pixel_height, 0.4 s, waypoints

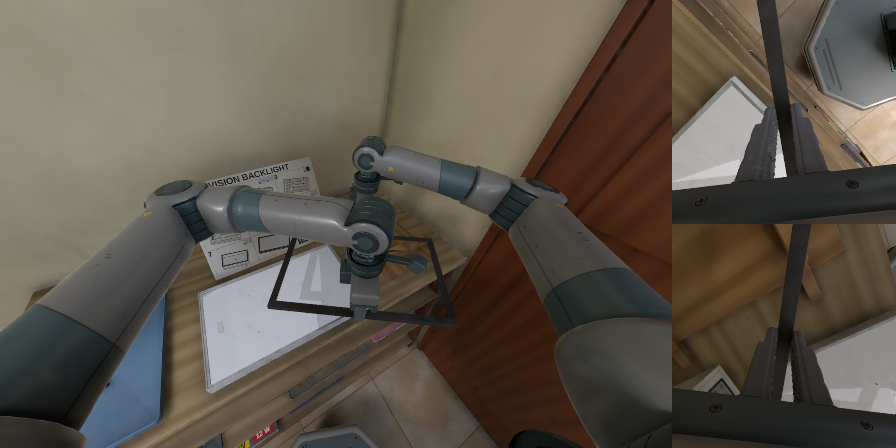R 80 485 510, 0 100 1, -11 1 -99, 16. L 53 484 255, 0 100 0, -10 0 -99, 16. Base. Camera 609, 0 66 75, 100 0 0

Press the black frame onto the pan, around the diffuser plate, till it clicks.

R307241109498459500484 L324319110499461500484 B500500500
